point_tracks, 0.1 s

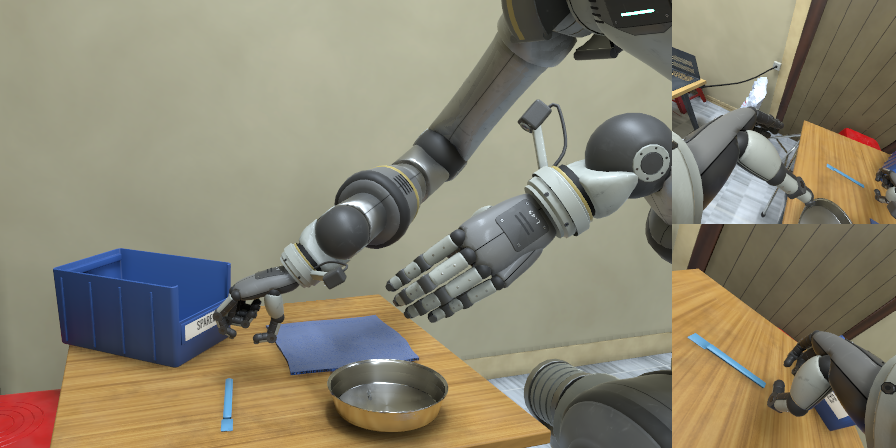R -126 160 898, -24 96 16, -96 -22 -15, 12, tips 15 22 91, 14 57 91, 5 37 62, -8 33 56, -18 33 50. L 86 42 615, -57 47 67, 62 -30 73, 81, tips 13 10 103, 18 -89 104, 3 -89 105, -11 -90 102, -24 -88 86. Camera 952, 0 -98 -20
0: (262.4, 257.1, 0.879)
1: (254.0, 342.9, 0.900)
2: (231.0, 338.3, 0.895)
3: (0.015, 0.022, 0.091)
4: (0.014, 0.057, 0.091)
5: (0.005, 0.037, 0.062)
6: (-0.008, 0.033, 0.056)
7: (-0.018, 0.033, 0.050)
10: (525.7, 205.6, 0.534)
11: (453.1, 249.9, 0.652)
12: (397.6, 287.5, 0.578)
13: (0.013, 0.010, 0.103)
14: (0.018, -0.089, 0.104)
15: (0.003, -0.089, 0.105)
16: (-0.011, -0.090, 0.102)
17: (-0.024, -0.088, 0.086)

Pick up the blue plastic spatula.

0: (259.3, 260.5, 0.875)
1: (253.0, 346.7, 0.896)
2: (229.5, 342.6, 0.892)
